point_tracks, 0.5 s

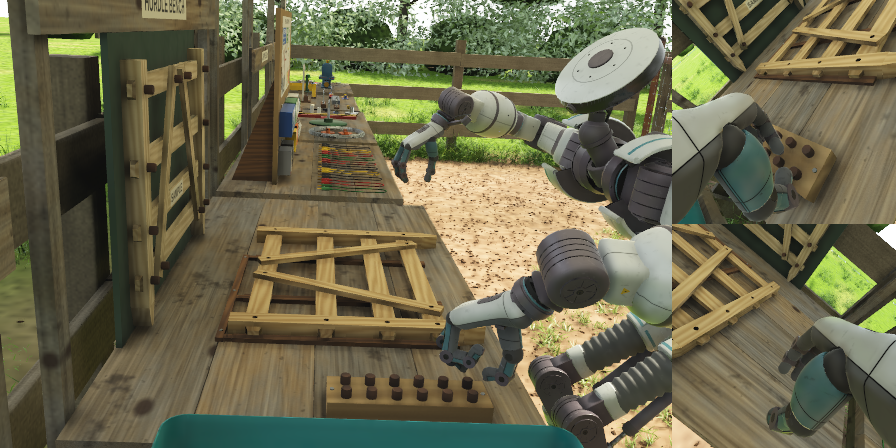R 246 -147 2014, -4 96 29, -98 2 -20, 52, tips 21 22 153, 30 94 155, 5 94 155. L 215 239 1025, -8 95 31, 84 23 -49, 11, tips 24 -36 133, 26 -79 135, 9 -55 92. Base. Camera 588, 5 -96 -29
0: (418.1, 136.5, 1.979)
1: (426.1, 175.2, 2.021)
2: (403.8, 175.3, 2.007)
3: (0.021, 0.022, 0.153)
4: (0.030, 0.094, 0.155)
5: (0.005, 0.094, 0.155)
10: (483.4, 306.1, 0.988)
11: (481.4, 379.2, 1.017)
12: (463.0, 372.5, 1.032)
13: (0.024, -0.036, 0.133)
14: (0.026, -0.079, 0.135)
15: (0.009, -0.055, 0.092)
base: (0.000, 0.000, 0.000)

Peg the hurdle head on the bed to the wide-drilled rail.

0: (417.9, 136.6, 1.978)
1: (426.0, 175.3, 2.021)
2: (403.7, 175.4, 2.007)
5: (0.005, 0.094, 0.154)
10: (482.8, 309.0, 0.989)
11: (481.6, 382.4, 1.017)
12: (462.7, 375.7, 1.032)
14: (0.026, -0.081, 0.135)
15: (0.009, -0.054, 0.093)
